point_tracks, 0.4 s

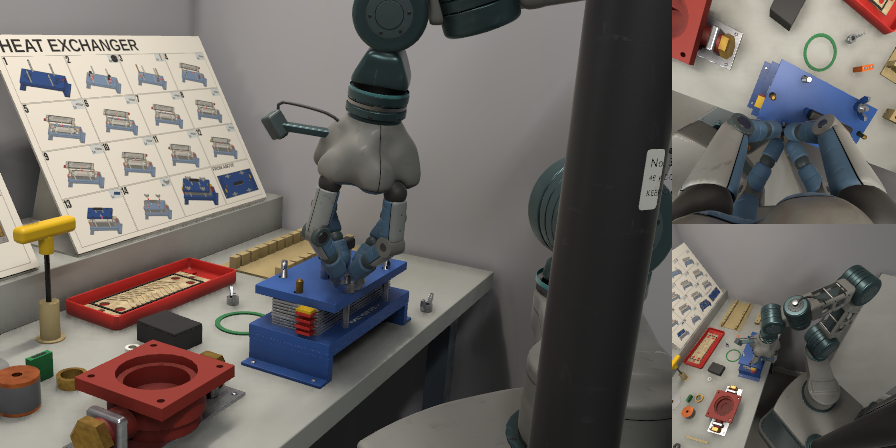R 15 39 816, -14 91 39, 76 -16 64, 15, tips 0 -17 156, 14 0 155, 0 17 156, -13 0 155. Base. Camera 369, 5 -96 -26
0: (367.4, 152.5, 0.769)
1: (336.6, 262.5, 0.805)
2: (361.4, 256.3, 0.827)
3: (0.000, -0.017, 0.156)
4: (0.014, 0.000, 0.155)
5: (0.000, 0.017, 0.156)
6: (-0.013, 0.000, 0.155)
base: (0.000, 0.000, 0.000)

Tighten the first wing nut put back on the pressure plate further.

0: (361.9, 126.4, 0.782)
1: (345.1, 241.3, 0.808)
2: (349.2, 229.9, 0.840)
3: (0.000, -0.018, 0.158)
4: (0.017, 0.000, 0.158)
5: (0.000, 0.017, 0.158)
6: (-0.018, 0.000, 0.158)
